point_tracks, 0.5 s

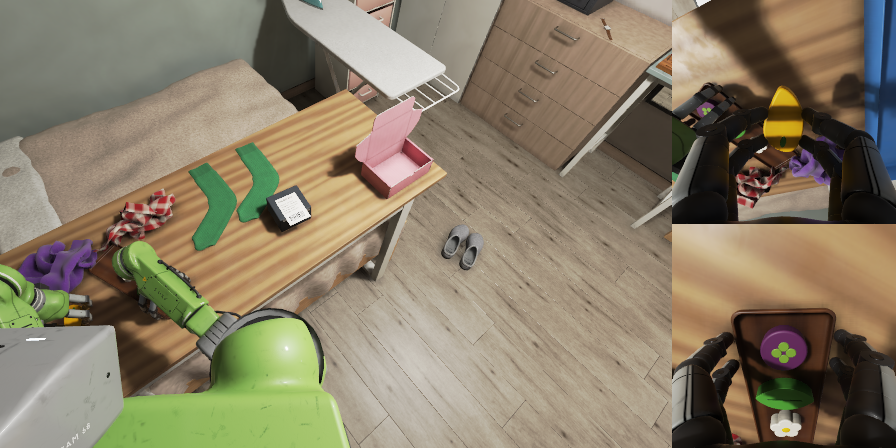R -507 214 1055, -10 50 86, -46 74 -49, 113, tips 19 -65 148, 18 65 148, -18 64 148, -18 -65 147. L -656 232 871, -8 44 89, -95 24 -21, 35, tips 19 26 146, 18 -25 146, -18 -26 146, -18 26 146. Base. Camera 1057, 5 -53 -85
0: (153.2, 279.5, 0.952)
1: (181.9, 276.1, 1.088)
2: (151.1, 313.1, 1.023)
3: (0.019, -0.065, 0.148)
4: (0.018, 0.065, 0.148)
5: (-0.018, 0.064, 0.148)
6: (-0.018, -0.065, 0.147)
10: (39.4, 304.9, 0.764)
11: (59.6, 319.2, 0.865)
12: (83.9, 312.8, 0.877)
13: (0.019, 0.026, 0.146)
14: (0.018, -0.025, 0.146)
15: (-0.018, -0.026, 0.146)
16: (-0.018, 0.026, 0.146)
base: (0.000, 0.000, 0.000)

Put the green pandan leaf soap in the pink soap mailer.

0: (146.9, 273.3, 0.917)
1: (178.3, 269.6, 1.054)
2: (144.2, 309.7, 0.985)
3: (0.019, -0.069, 0.147)
4: (0.018, 0.068, 0.147)
5: (-0.018, 0.067, 0.147)
6: (-0.018, -0.068, 0.146)
10: (39.5, 305.0, 0.763)
11: (63.0, 318.4, 0.867)
12: (80.7, 313.7, 0.875)
13: (0.019, 0.014, 0.142)
14: (0.018, -0.008, 0.140)
15: (-0.018, -0.008, 0.141)
16: (-0.018, 0.008, 0.140)
